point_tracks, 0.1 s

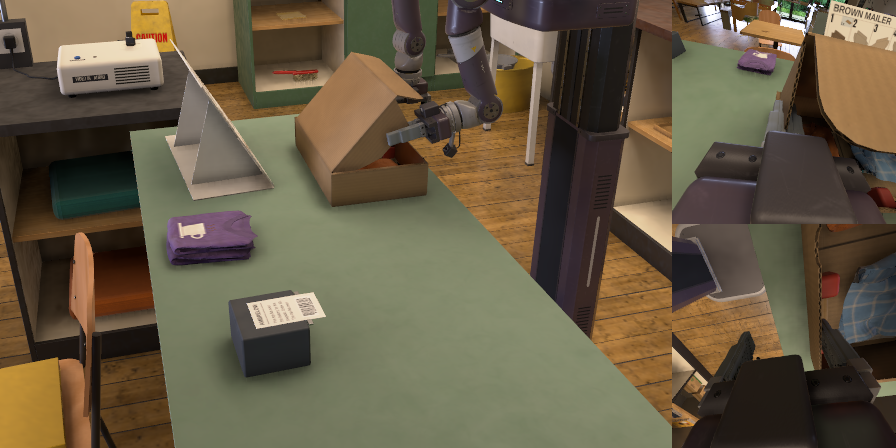R 178 -249 2089, 0 88 47, -97 12 -23, 92. L 123 -192 1793, -94 31 -11, -25 -44 86, 6. Base. Camera 815, -1 -89 -47
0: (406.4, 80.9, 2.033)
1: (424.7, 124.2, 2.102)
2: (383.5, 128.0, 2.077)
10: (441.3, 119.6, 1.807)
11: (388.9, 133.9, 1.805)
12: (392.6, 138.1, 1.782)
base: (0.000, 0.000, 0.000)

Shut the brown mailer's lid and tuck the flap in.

0: (406.3, 83.3, 2.036)
1: (424.7, 126.3, 2.105)
2: (383.6, 130.3, 2.080)
10: (441.2, 119.8, 1.807)
11: (388.9, 134.0, 1.803)
12: (392.3, 137.8, 1.783)
